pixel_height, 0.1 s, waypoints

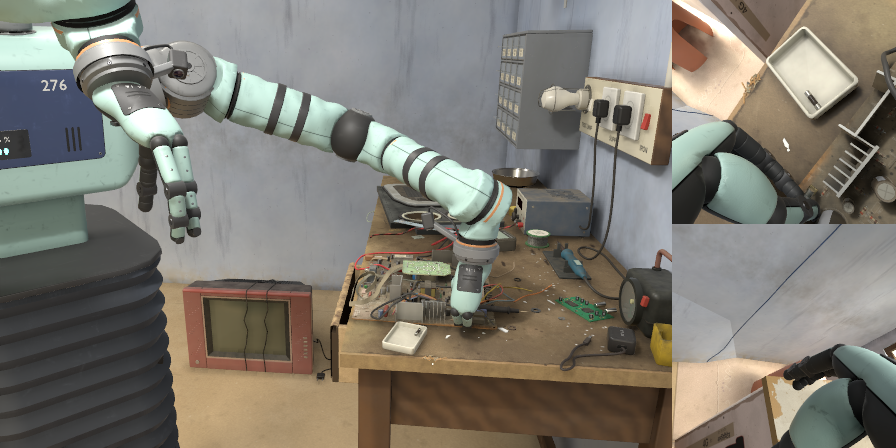R -152 135 472, 0 100 0, 61 0 -79, 81, tips 13 -10 103, 18 89 104, 3 90 105. L 197 407 797, 15 83 54, 24 -56 80, 0, tips 18 -23 106, 16 -34 98, 4 -34 54. Camera 422, 0 30 96, 100 1 0

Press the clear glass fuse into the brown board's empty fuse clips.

R164213287500500500500 L462317019500500501500t499494499i501503498m500500500
